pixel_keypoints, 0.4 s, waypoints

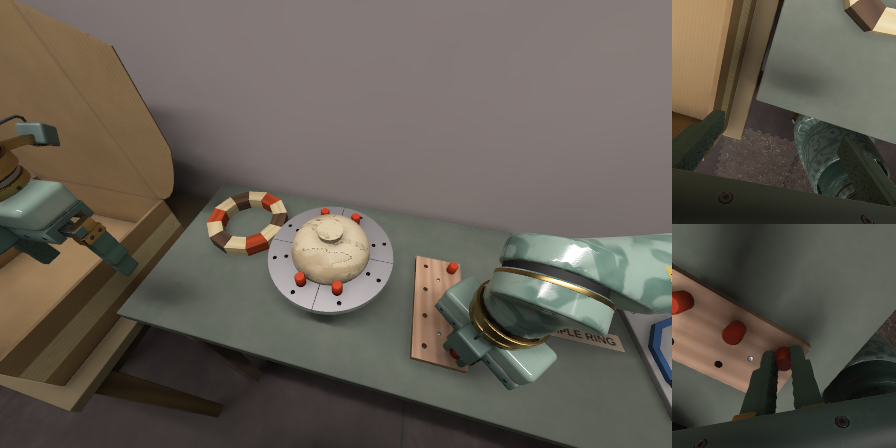R 179 186 368, 0 66 75, 51 65 -57, 14. L -334 46 334, 0 65 76, 99 11 -10, 110. Base. Camera 431, 0 -65 -76

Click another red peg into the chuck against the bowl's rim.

R574493332548577368558596382 L157449500294560500207542500 B500500500
